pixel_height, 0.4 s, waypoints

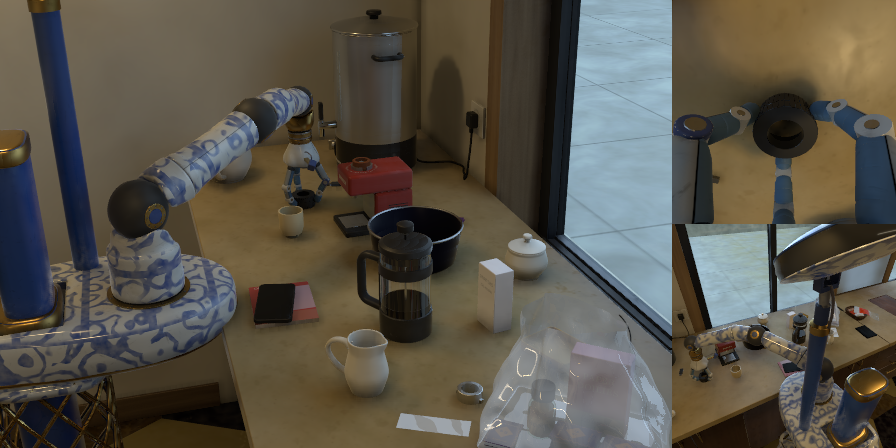R -112 850 2129, 1 100 1, -98 1 19, 54, tips 0 -34 146, 32 18 146, -29 16 146. Base. Camera 877, -1 40 92, 100 4 0

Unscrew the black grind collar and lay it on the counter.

R303198019500500499485t500515495i483489494m515491494 B500500500
